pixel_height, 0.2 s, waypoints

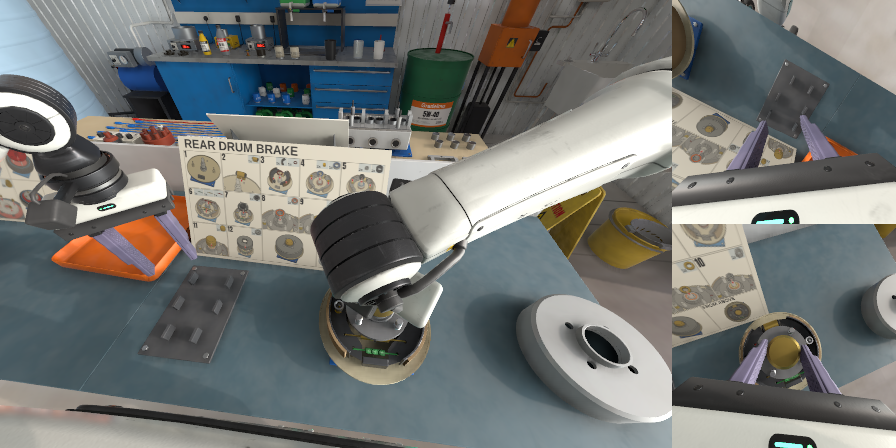R 81 360 179, 24 91 33, 81 0 -59, 60. L -308 349 236, 0 100 1, -87 1 -49, 60. Base. Head 6 47. Camera 537, 0 73 68, 100 0 0

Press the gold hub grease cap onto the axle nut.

R382290176500500500490
